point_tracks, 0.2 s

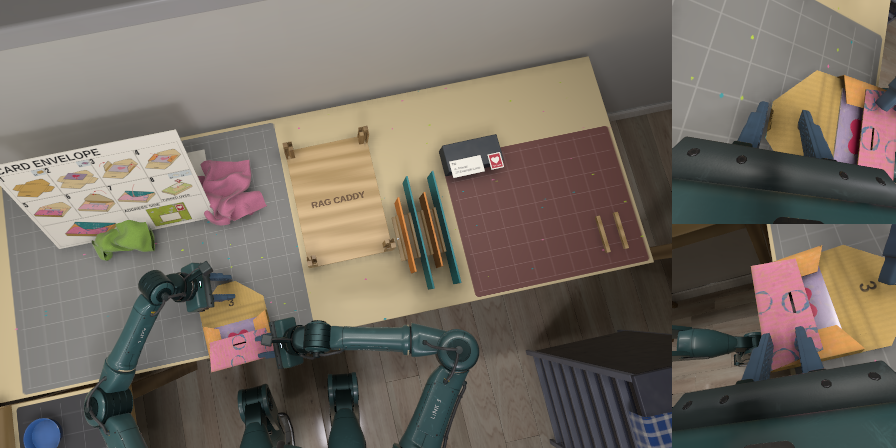R -185 307 1225, -69 26 67, -22 -96 15, 30. L -278 163 1254, 58 11 81, 25 92 -30, 40. Base. Camera 2092, 0 -16 -99
0: (291.7, 340.6, 1.145)
1: (263.2, 355.5, 1.221)
2: (259.3, 335.6, 1.229)
10: (188.2, 286.4, 1.157)
11: (228.7, 297.7, 1.245)
12: (224.5, 275.3, 1.263)
base: (0.000, 0.000, 0.000)

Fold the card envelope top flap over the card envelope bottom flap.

0: (292.6, 344.7, 1.147)
1: (263.9, 355.6, 1.228)
2: (260.0, 335.9, 1.231)
10: (186.8, 280.5, 1.159)
11: (227.9, 297.2, 1.238)
12: (224.5, 275.5, 1.264)
